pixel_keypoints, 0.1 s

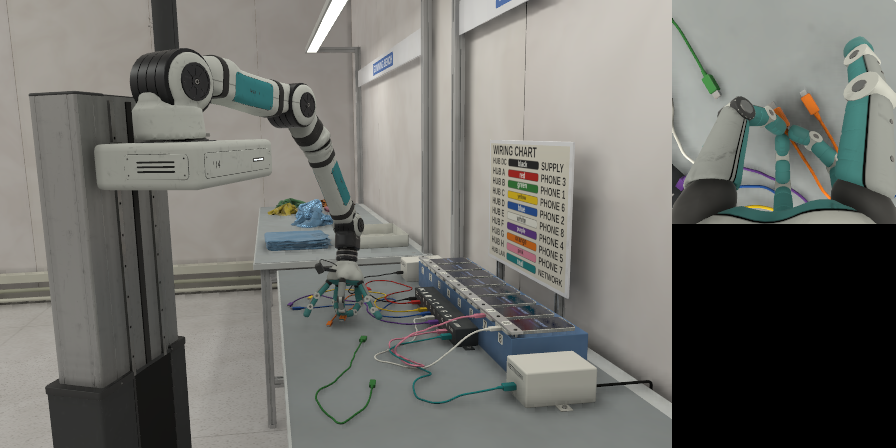R 21 249 1541, -5 97 -23, 19 23 95, 8, tips 0 -10 130, 95 -31 142, 9 9 132, -9 9 132, -98 -32 141. Base. Camera 1366, -3 -99 -16

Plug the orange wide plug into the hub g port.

R509562499506627501508629496t500500500i498500501m497499499r503499499l496499497 B500500500
